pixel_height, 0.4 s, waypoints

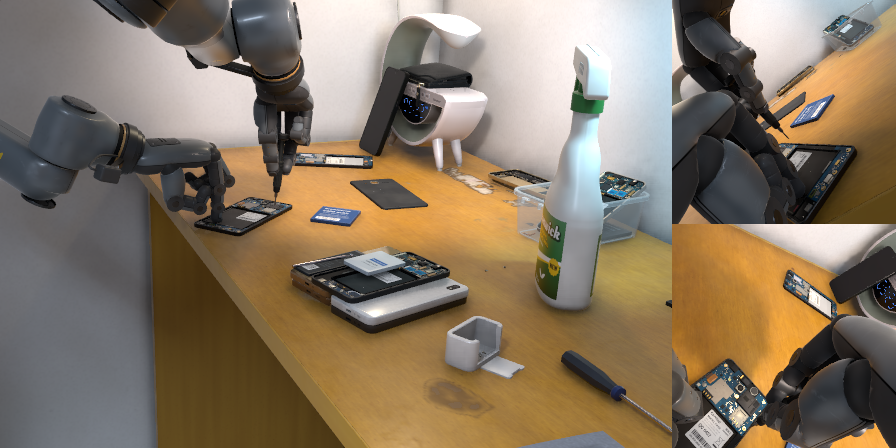R -68 303 1125, 1 100 0, 20 0 98, 0, tips 20 40 122, 24 54 124, 6 55 125, -14 43 56. L -142 361 1089, 43 88 22, -77 48 -41, 0, tips 23 -44 81, 23 -39 120, 6 -44 75, -13 -40 67. Base. Camera 377, 1 32 95, 100 -4 0

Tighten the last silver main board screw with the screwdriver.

R277163074500426500500t500522490i499489495m500487493r500499500 L218215008500500502500t501501500i500501499m500500501r500500500 B500500500
